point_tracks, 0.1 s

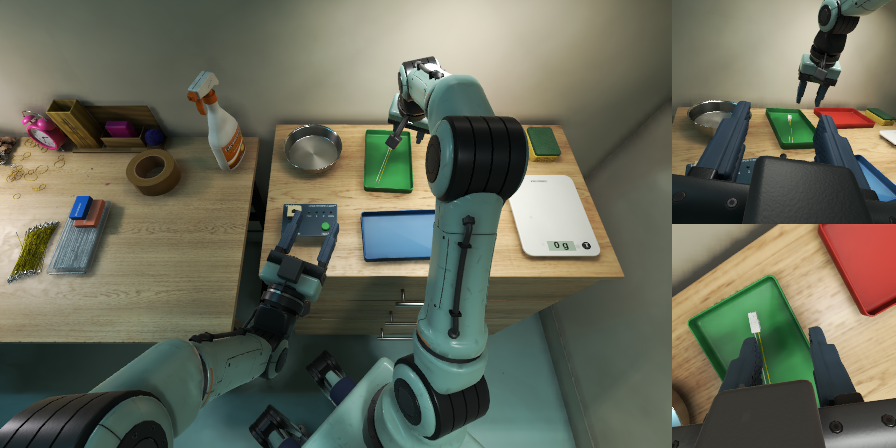R 176 -218 835, 12 18 98, 93 32 -17, 44. L -36 2 608, 35 -86 37, 94 30 -17, 58. Camera 715, 0 -48 -88
0: (412.8, 107.5, 0.718)
1: (395.1, 129.1, 0.840)
2: (420.8, 136.3, 0.829)
10: (287.7, 287.9, 0.564)
11: (335.6, 231.1, 0.601)
12: (294.3, 217.6, 0.615)

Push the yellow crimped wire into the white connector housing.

0: (436.5, 107.7, 0.666)
1: (411.0, 130.0, 0.790)
2: (444.7, 139.3, 0.776)
10: (287.7, 288.0, 0.564)
11: (335.7, 231.2, 0.601)
12: (294.4, 217.6, 0.615)
